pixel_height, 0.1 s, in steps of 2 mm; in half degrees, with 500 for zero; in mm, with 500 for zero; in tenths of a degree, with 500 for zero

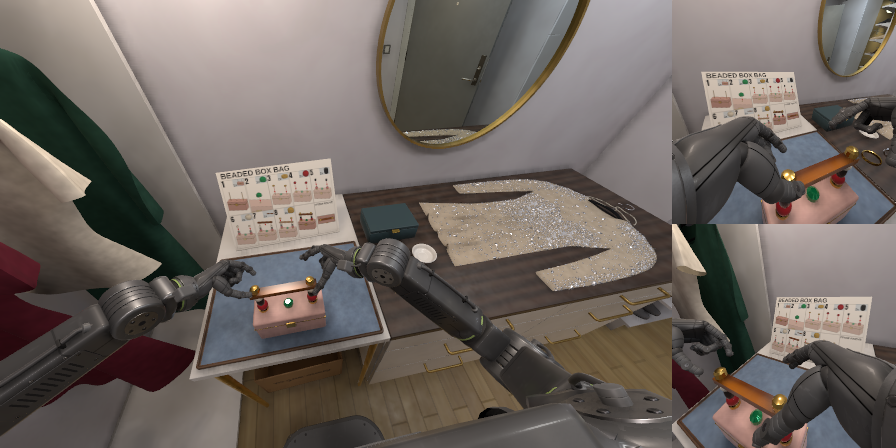R -61 459 296, -68 70 -22, -35 -4 94, 81, tips 12 -10 103, 20 88 105, 5 89 105, -8 34 56, -18 33 50. L -199 459 269, 71 70 8, 9 2 -100, 27, tips 13 -12 104, 13 -67 105, 5 -36 62, -8 -33 55, -18 -33 50. Base. Camera 1538, 0 71 71, 100 0 0

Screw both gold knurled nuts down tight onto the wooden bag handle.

R309272539500500500499t500500500i500501500m500501500r500500500l500500500 L248282539500500500502t500502500i500497500m500500502r500500499l500500500 B500500500
